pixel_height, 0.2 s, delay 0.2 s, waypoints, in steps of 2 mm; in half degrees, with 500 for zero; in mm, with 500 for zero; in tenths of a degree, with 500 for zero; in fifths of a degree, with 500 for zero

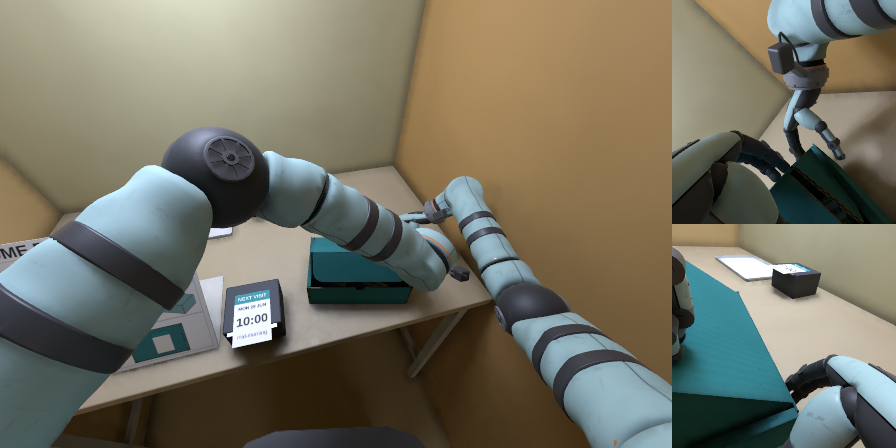R 169 536 448, -29 84 -47, -68 17 72, 60, tips 12 3 104, 18 77 106, 3 75 106. L 141 459 354, 0 98 18, -1 18 -98, 60, tips 13 -2 105, 18 -74 105, 3 -74 105. Base. Head -2 40. Camera 1402, 0 71 70, 100 0 0

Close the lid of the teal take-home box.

R397244433500500500499t500500500i500498500m500500500 L395262456510500500484t500493500i500502500m500502500 B500500500 E498501
